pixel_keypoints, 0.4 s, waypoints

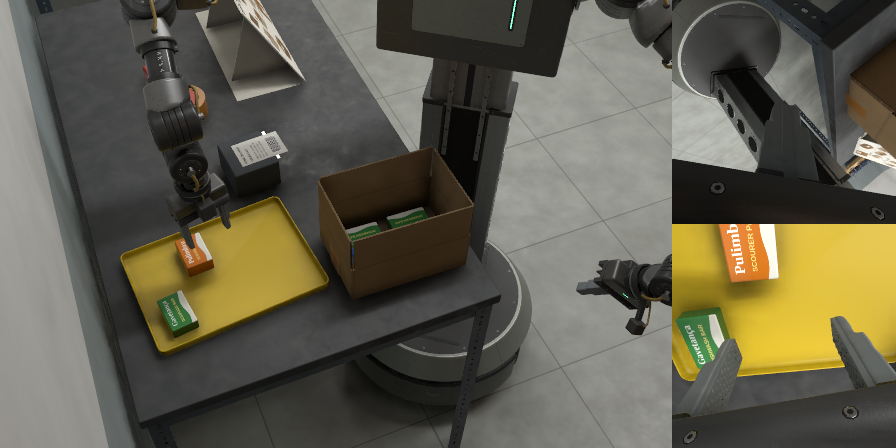R -259 16 1619, 9 66 74, 81 -48 33, 74. L 495 128 1595, -52 14 84, -76 -52 -39, 0. Base. Camera 1397, -2 -64 -77

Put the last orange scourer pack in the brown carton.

R346457519335529520379506515 L796587500 B500500500
